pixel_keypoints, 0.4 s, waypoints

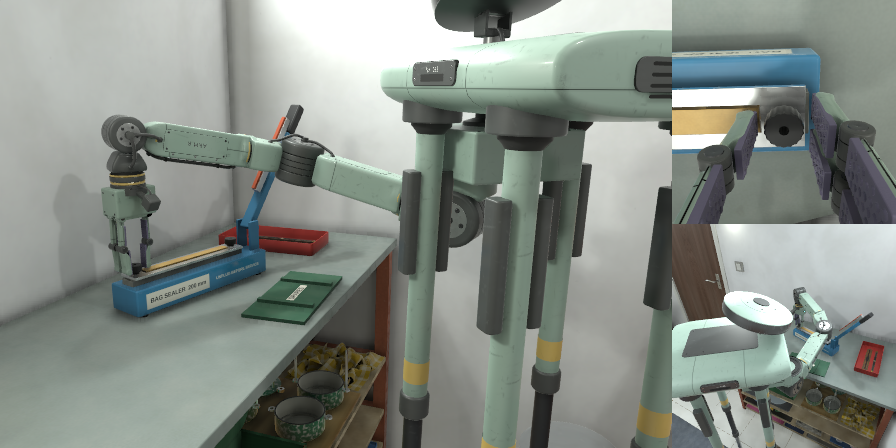R -393 72 1081, -1 97 24, -62 18 -76, 36. Base. Camera 436, 1 -97 -24

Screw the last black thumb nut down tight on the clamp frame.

R294464500309552490290557510
